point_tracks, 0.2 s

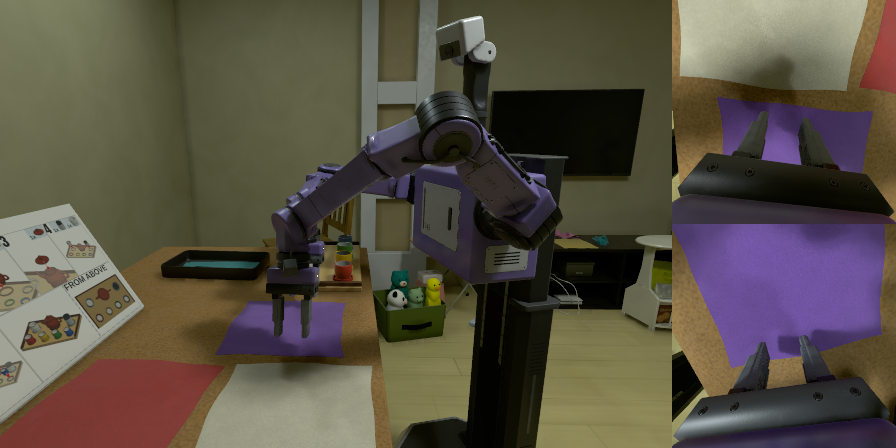R -80 166 936, -1 100 9, -99 -2 12, 44. L -87 208 745, -2 100 -1, -99 -2 13, 44. Base. Camera 410, -1 -98 -22
0: (302.9, 241.9, 0.925)
1: (315.6, 290.3, 0.932)
2: (290.4, 289.3, 0.940)
10: (292.2, 267.7, 0.746)
11: (275.4, 327.6, 0.749)
12: (306.8, 329.4, 0.741)
base: (0.000, 0.000, 0.000)

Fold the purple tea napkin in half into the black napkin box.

0: (294.9, 248.2, 0.934)
1: (307.8, 295.9, 0.943)
2: (282.5, 295.4, 0.946)
10: (281.0, 275.6, 0.753)
11: (264.8, 335.8, 0.752)
12: (296.5, 336.4, 0.749)
